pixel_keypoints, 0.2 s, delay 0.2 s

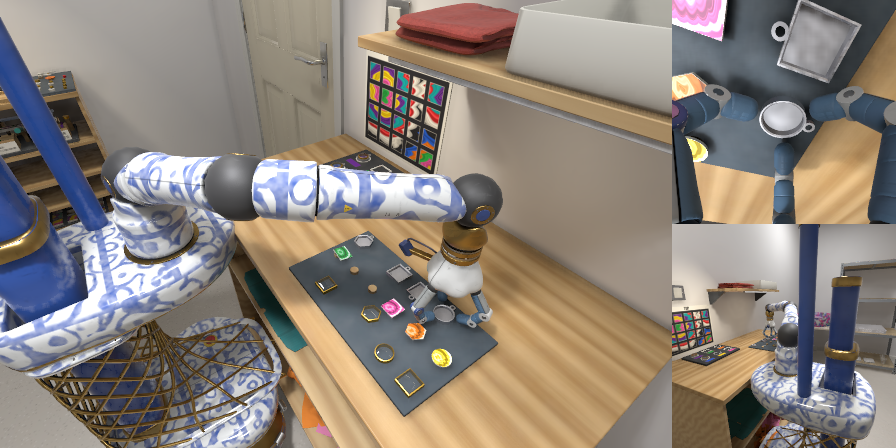R 198 163 653, 2 78 62, 92 -26 29, 45, tips 0 -31 132, 26 15 133, -26 15 133. Base. Camera 556, -2 -78 -63

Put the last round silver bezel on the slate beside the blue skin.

R618563502592640503619624501t500500500i498499500m503498500
